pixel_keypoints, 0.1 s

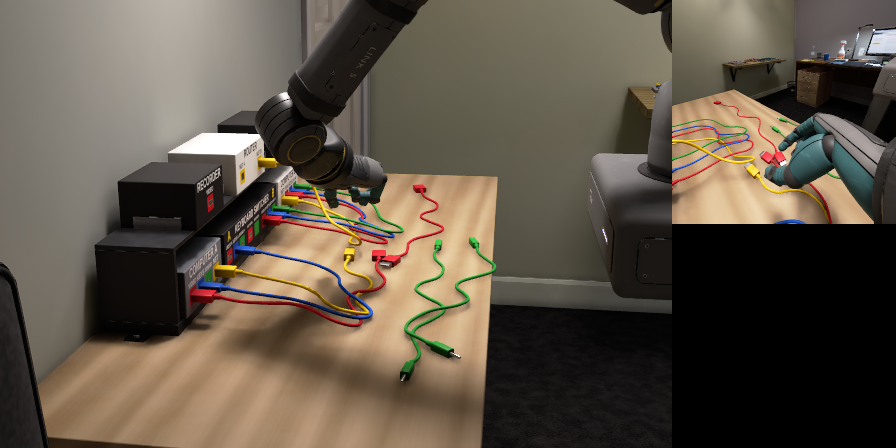R 17 -31 1200, -18 48 86, 97 -7 24, 15, tips 12 20 104, 13 59 105, 5 36 62. Base. Camera 1165, -1 -96 -28

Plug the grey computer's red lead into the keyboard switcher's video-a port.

R530392499509467504536466499t500500500i499500500m500500500 B500500500
